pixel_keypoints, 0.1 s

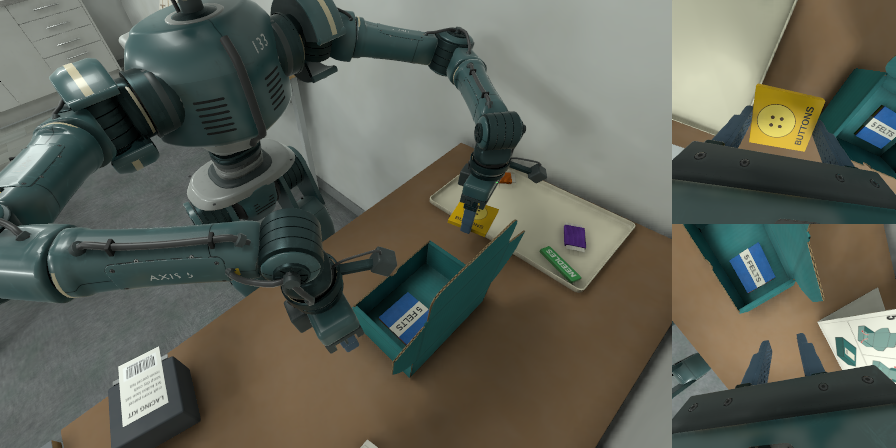R 10 152 488, 26 62 74, 42 62 -67, 36. L 302 -22 738, 11 66 74, -58 65 -49, 81. Base. Camera 1459, -11 -66 -74

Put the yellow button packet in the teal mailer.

R481597499498633499515680499 L643447435620532448641492439 B500500500
